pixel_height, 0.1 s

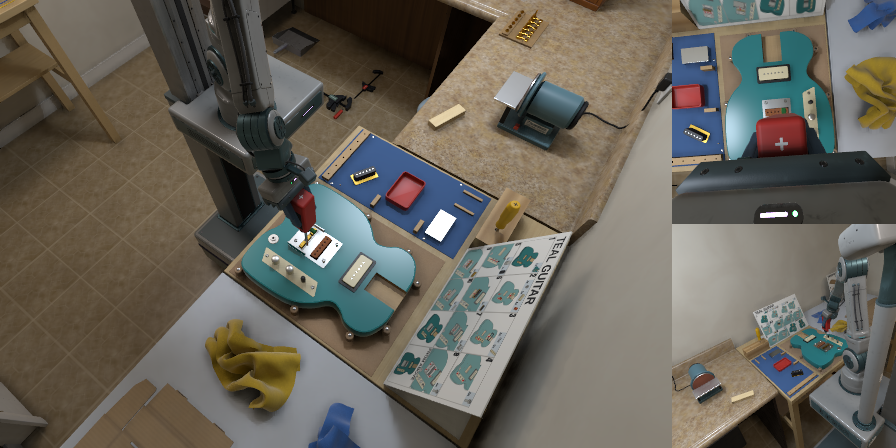R -62 764 458, 29 93 -21, -59 0 -81, 42. Base. Camera 988, 1 87 49, 100 -1 0

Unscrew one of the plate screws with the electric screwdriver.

R291206218500500500490 B500500500
